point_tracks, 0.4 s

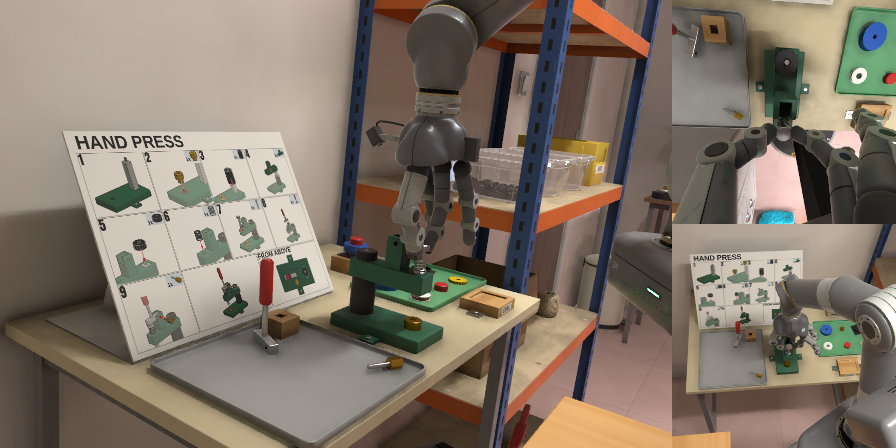R 123 23 863, -7 97 24, 58 -15 80, 16, tips 0 -22 175, 30 98 176, 0 18 177, -30 94 176. Camera 343, 9 -97 -21
0: (431.0, 154.7, 0.834)
1: (415.8, 241.4, 0.848)
2: (427.8, 237.0, 0.877)
3: (0.000, -0.022, 0.175)
4: (0.030, 0.098, 0.176)
5: (0.000, 0.018, 0.177)
6: (-0.030, 0.094, 0.176)

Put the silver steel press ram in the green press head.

0: (430.5, 163.5, 0.837)
1: (417.3, 248.8, 0.857)
2: (424.7, 246.0, 0.875)
3: (0.000, -0.021, 0.175)
4: (0.030, 0.097, 0.176)
5: (0.000, 0.016, 0.177)
